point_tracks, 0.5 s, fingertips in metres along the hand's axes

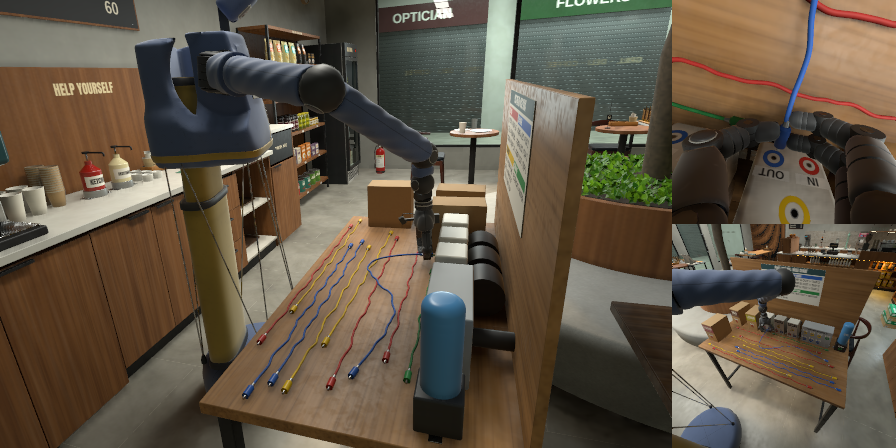R 315 113 1424, 11 94 31, 12 -32 94, 7, tips 0 -16 157, 15 15 159, -15 14 160. Base. Camera 637, -5 -94 -34
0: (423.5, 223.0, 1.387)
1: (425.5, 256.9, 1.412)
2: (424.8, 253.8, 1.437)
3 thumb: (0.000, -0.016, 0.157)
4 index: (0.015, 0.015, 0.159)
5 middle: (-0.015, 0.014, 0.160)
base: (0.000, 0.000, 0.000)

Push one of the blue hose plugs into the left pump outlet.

0: (423.7, 223.1, 1.386)
1: (425.7, 256.6, 1.414)
2: (425.2, 254.4, 1.433)
3 thumb: (0.000, -0.007, 0.153)
4 index: (0.015, 0.008, 0.156)
5 middle: (-0.015, 0.004, 0.155)
